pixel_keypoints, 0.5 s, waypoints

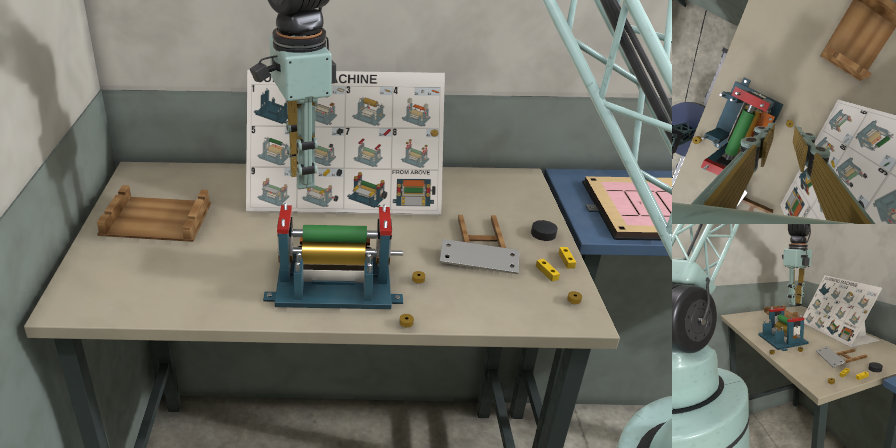R -63 -101 1306, -1 84 54, -29 -52 80, 38. Base. Camera 1627, 1 -84 -55

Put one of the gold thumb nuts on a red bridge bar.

R470401560479490564462475551 B500500500
